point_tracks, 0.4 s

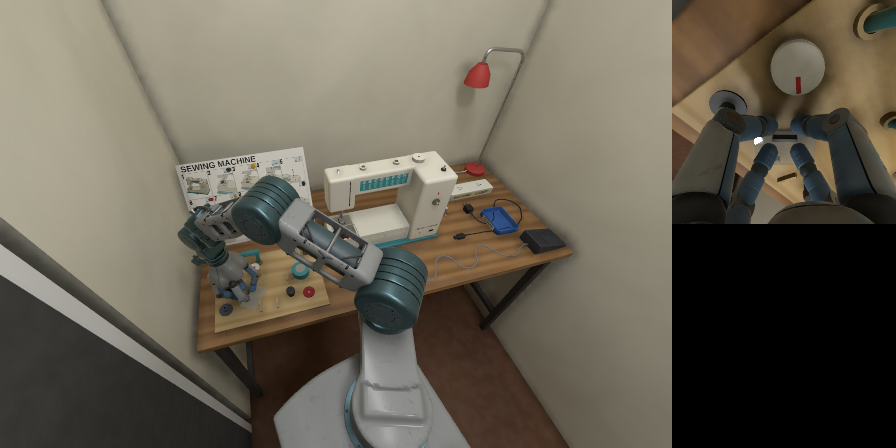R -283 207 872, 20 71 67, 87 -45 22, 28, tips 0 -23 157, 24 0 158, 0 24 158, -24 0 157. Base. Head -26 47. Camera 1533, 0 -68 -74
0: (224.7, 266.7, 0.791)
1: (235.6, 294.5, 0.866)
2: (250.1, 286.7, 0.877)
3: (0.000, -0.023, 0.157)
4: (0.024, 0.000, 0.158)
5: (0.000, 0.024, 0.158)
6: (-0.024, 0.000, 0.157)
base: (0.000, 0.000, 0.000)
head: (-0.455, 0.826)

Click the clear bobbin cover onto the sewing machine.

0: (225.5, 266.8, 0.789)
1: (233.8, 293.6, 0.867)
2: (248.2, 286.6, 0.879)
4: (0.023, 0.000, 0.158)
5: (0.000, 0.022, 0.158)
6: (-0.023, 0.000, 0.157)
